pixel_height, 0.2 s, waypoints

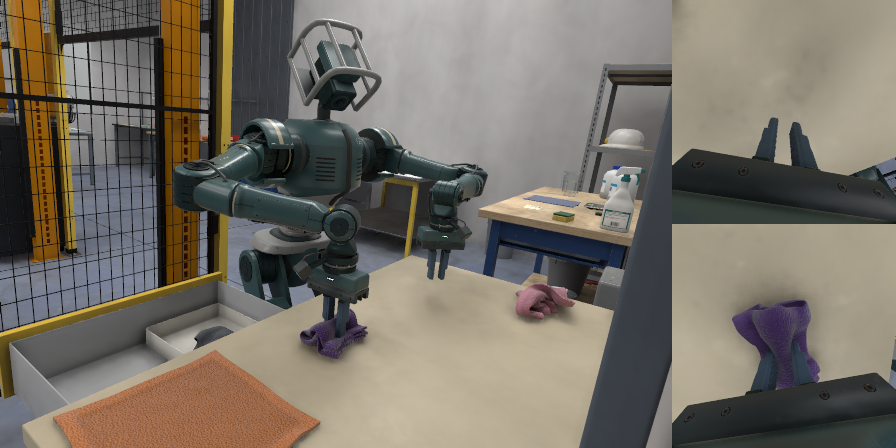R 29 387 746, 1 100 -1, -80 2 60, 19. L 287 360 1025, 1 100 0, -99 1 -15, 18. Base. Camera 568, 2 24 97, 100 -8 0

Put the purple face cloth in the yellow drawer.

R332320197501499501491 L435273208 B500500500
